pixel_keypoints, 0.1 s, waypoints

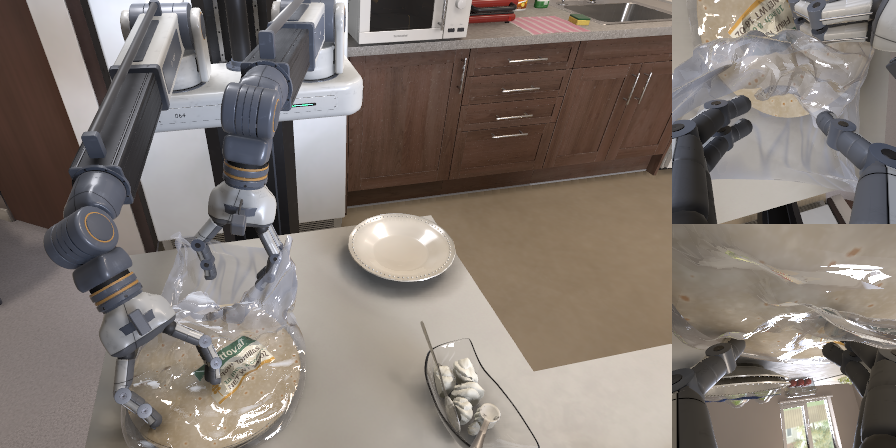R -207 229 628, 48 87 13, 72 -48 50, 70, tips 0 -44 146, 12 43 146, -12 43 147. L -149 74 697, -16 89 42, -99 -13 -11, 58, tips 0 38 145, 12 -37 147, -12 -37 146. Camera 1496, 0 -80 -60

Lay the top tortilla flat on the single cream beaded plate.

R301646506317792505378724509t500498500i500500501m500500500 L398460504376560524421574499t500500500i500500500m500500500
